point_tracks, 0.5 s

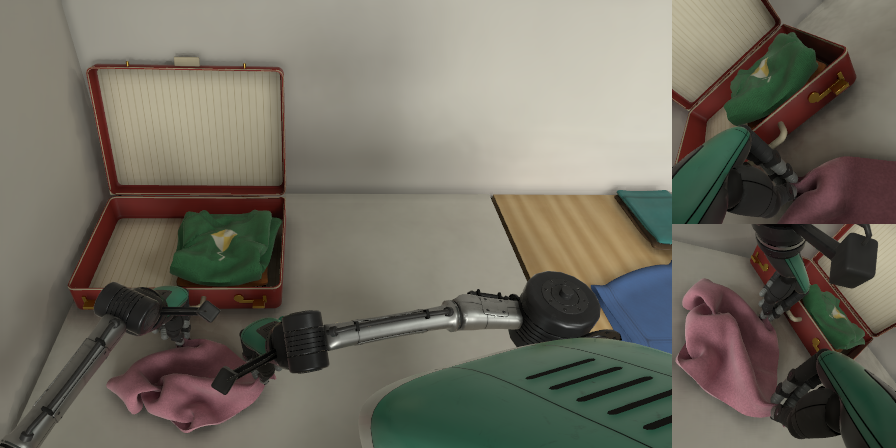R -115 236 815, -4 75 65, -55 -56 62, 0, tips 16 42 125, 22 55 126, 4 54 126, -13 47 122, -28 49 109. L -268 192 894, -3 76 65, 0 65 -76, 0, tips 14 -39 125, 22 -52 126, 6 -50 125, -13 -47 122, -28 -49 109. Base. Camera 769, 4 -76 -65
0: (257.6, 325.2, 0.736)
1: (264.8, 377.7, 0.809)
2: (258.9, 368.3, 0.821)
3: (0.016, 0.042, 0.125)
4: (0.022, 0.055, 0.126)
5: (0.004, 0.054, 0.126)
6: (-0.013, 0.047, 0.122)
7: (-0.028, 0.049, 0.109)
10: (167.4, 287.1, 0.816)
11: (178.5, 339.0, 0.887)
12: (181.2, 329.6, 0.902)
13: (0.014, -0.039, 0.125)
14: (0.022, -0.052, 0.126)
15: (0.006, -0.050, 0.125)
16: (-0.013, -0.047, 0.122)
17: (-0.028, -0.049, 0.109)
base: (0.000, 0.000, 0.000)

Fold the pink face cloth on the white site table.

0: (266.2, 311.0, 0.719)
1: (274.0, 365.7, 0.791)
2: (266.7, 356.9, 0.803)
3: (0.020, 0.080, 0.103)
4: (0.019, 0.032, 0.115)
5: (0.005, 0.042, 0.119)
7: (-0.027, 0.049, 0.109)
10: (166.5, 270.3, 0.781)
11: (177.9, 325.6, 0.852)
12: (181.1, 316.1, 0.867)
13: (0.021, -0.079, 0.103)
14: (0.019, -0.027, 0.114)
15: (0.005, -0.038, 0.119)
16: (-0.013, -0.048, 0.122)
17: (-0.028, -0.050, 0.109)
